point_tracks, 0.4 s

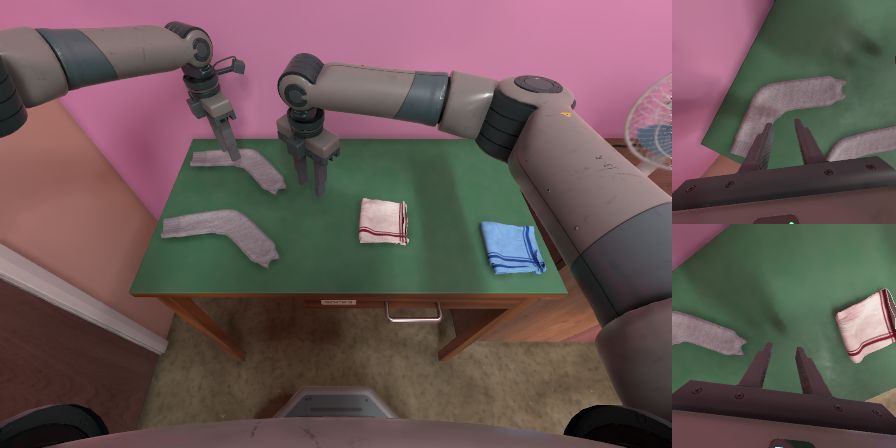R -58 -94 723, -1 55 84, 77 54 -34, 44. L -276 -191 792, 3 59 81, 65 60 -47, 40. Base. Head 0 54. Camera 710, 0 -58 -82
0: (307.5, 145.0, 0.623)
1: (300.9, 177.0, 0.734)
2: (320.8, 190.2, 0.712)
10: (212.8, 108.8, 0.695)
11: (235.0, 155.5, 0.778)
12: (223.8, 144.3, 0.806)
base: (0.000, 0.000, 0.000)
head: (0.001, 0.949)

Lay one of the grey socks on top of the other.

0: (278.3, 138.3, 0.645)
1: (276.7, 168.9, 0.759)
2: (293.3, 184.3, 0.733)
10: (178.6, 105.4, 0.715)
11: (210.1, 146.7, 0.808)
12: (188.4, 144.1, 0.818)
